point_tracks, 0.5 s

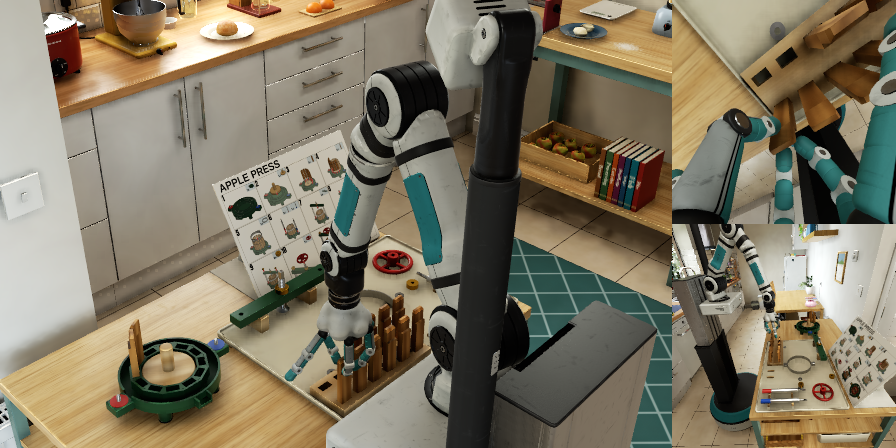R 17 271 1724, 1 86 52, 71 36 -60, 22, tips 0 -19 146, 112 -36 130, 11 16 147, -11 15 147, -111 -36 131. Base. Camera 1251, 0 -85 -52
0: (343.4, 312.3, 1.662)
1: (335.8, 356.8, 1.737)
2: (351.3, 366.6, 1.711)
3: (0.000, -0.019, 0.146)
4: (0.112, -0.036, 0.130)
5: (0.011, 0.016, 0.147)
6: (-0.011, 0.015, 0.147)
7: (-0.111, -0.036, 0.131)
base: (0.000, 0.000, 0.000)

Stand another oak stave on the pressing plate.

0: (343.1, 311.8, 1.662)
1: (337.3, 357.4, 1.734)
2: (349.2, 364.9, 1.715)
3: (0.000, -0.015, 0.146)
5: (0.008, 0.012, 0.147)
6: (-0.008, 0.011, 0.147)
7: (-0.112, -0.036, 0.129)
